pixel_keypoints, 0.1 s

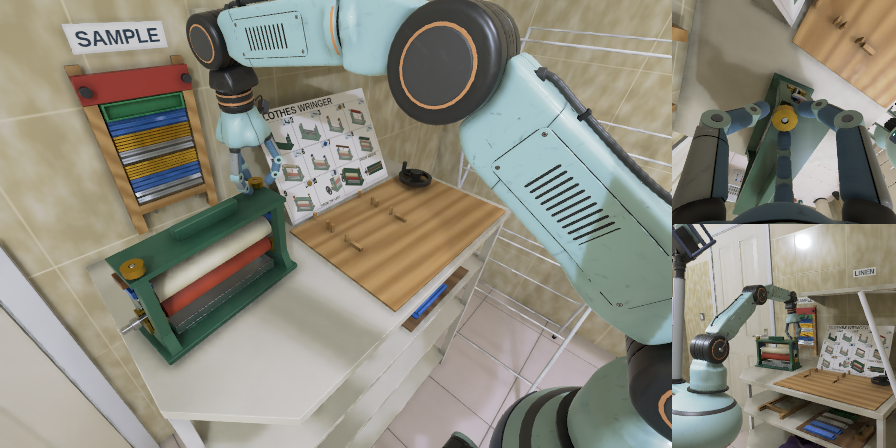R -165 -89 639, 2 74 67, 70 47 -53, 38, tips 0 -27 147, 23 13 147, -24 14 147. Base. Camera 524, 3 -80 -60

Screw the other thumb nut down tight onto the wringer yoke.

R405348500411426496424441504t500506500i495498500m504497500 B500500500
